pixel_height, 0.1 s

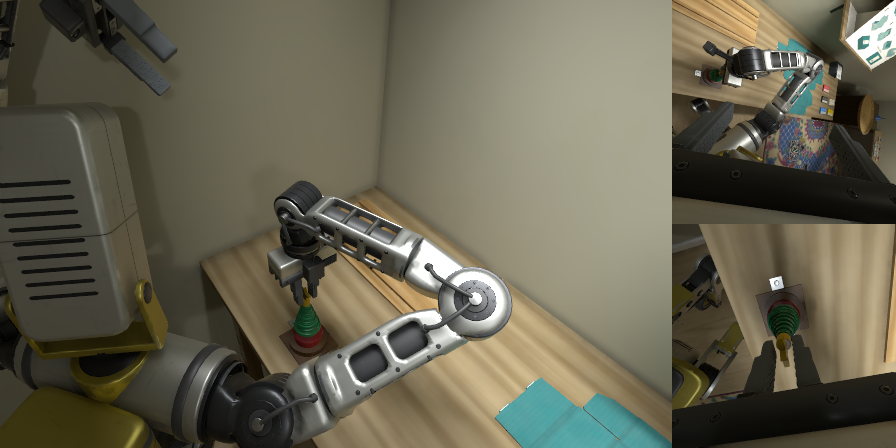R -57 603 514, 0 100 0, 82 0 57, 20. L -203 173 486, 68 70 -19, 42 -59 -69, 110. Base. Camera 754, 0 64 77, 100 0 0

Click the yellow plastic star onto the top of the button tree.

R305293151500500500514 L159067581
